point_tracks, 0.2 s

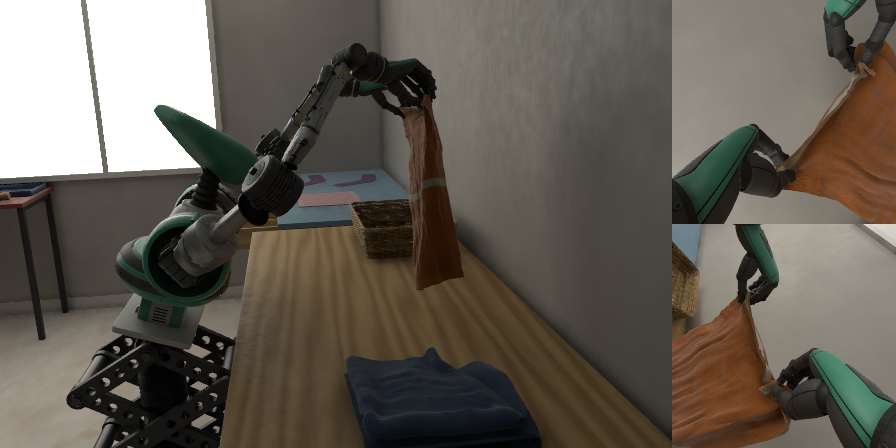R 201 -279 1461, 71 67 20, 40 -63 67, 0, tips 21 46 121, 21 65 127, 4 57 125, -12 53 122, -28 55 109. L 183 -299 1677, 67 72 21, -74 59 34, 0, tips 17 -38 125, 22 -50 126, 8 -48 126, -12 -47 122, -28 -49 109. Base. Camera 1393, -4 -97 -24
0: (385.6, 64.5, 1.436)
1: (420.6, 104.1, 1.454)
2: (423.2, 99.8, 1.467)
3: (0.021, 0.046, 0.121)
4: (0.021, 0.065, 0.127)
5: (0.004, 0.057, 0.125)
6: (-0.012, 0.053, 0.122)
7: (-0.028, 0.055, 0.109)
10: (374.4, 75.4, 1.652)
11: (401.0, 112.4, 1.681)
12: (406.9, 107.5, 1.674)
13: (0.017, -0.038, 0.125)
14: (0.022, -0.050, 0.126)
15: (0.008, -0.048, 0.126)
16: (-0.012, -0.047, 0.122)
17: (-0.028, -0.049, 0.109)
base: (0.000, 0.000, 0.000)

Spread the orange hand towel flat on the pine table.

0: (386.3, 63.8, 1.432)
1: (421.8, 103.2, 1.449)
2: (424.5, 98.8, 1.463)
3: (0.019, 0.069, 0.109)
4: (0.020, 0.041, 0.118)
5: (0.005, 0.049, 0.121)
7: (-0.027, 0.055, 0.109)
10: (375.2, 72.4, 1.648)
11: (402.1, 109.3, 1.678)
12: (407.9, 104.4, 1.671)
13: (0.020, -0.073, 0.107)
14: (0.019, -0.029, 0.115)
15: (0.005, -0.038, 0.120)
